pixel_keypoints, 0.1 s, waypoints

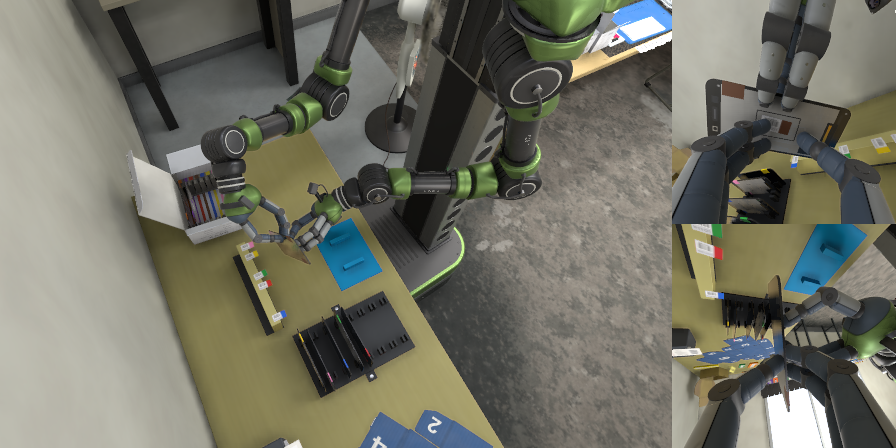R -128 25 1013, 67 62 41, 57 -78 25, 0, tips 0 -7 145, 12 7 145, -12 7 146. L -98 43 1049, -68 68 -27, -54 -21 82, 27, tips 0 22 145, 12 -23 147, -12 -21 147. Base. Camera 1963, 0 -46 -89

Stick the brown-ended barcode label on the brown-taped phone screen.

R398471484436526485441515485t500519491i500483491m500483492 L495471502455518505465526500t500500501i500500499m500499500 B500501500
